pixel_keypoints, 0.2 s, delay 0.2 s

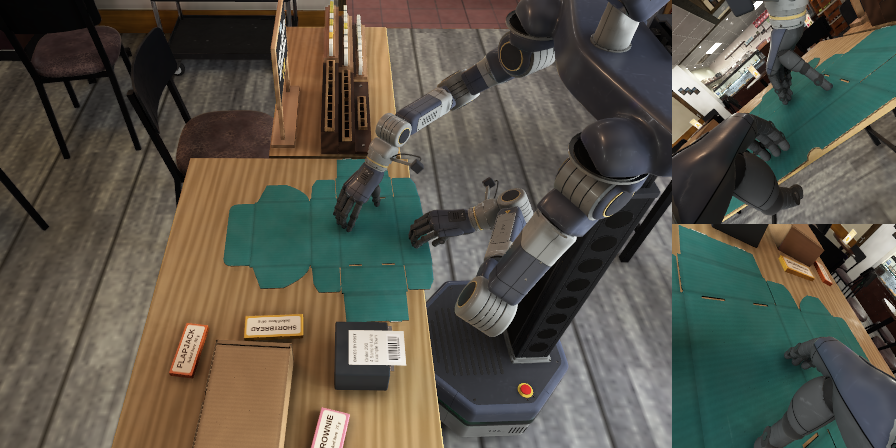R 69 -24 1371, -3 66 75, -68 54 -50, 96, tips 15 -13 123, 21 106 124, 4 105 125, -13 107 122, -28 104 102. L 228 37 1328, -39 58 71, 92 29 27, 46, tips 15 -17 124, 21 -77 125, 4 -78 125, -12 -78 122, -27 -80 110. Base. Camera 1843, 0 -65 -76

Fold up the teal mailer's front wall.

R527438503539470503511504504t500502501m501504500r500500500 L607469486589517486570507486t500500500i500500501m500500500l500500500 B500500500
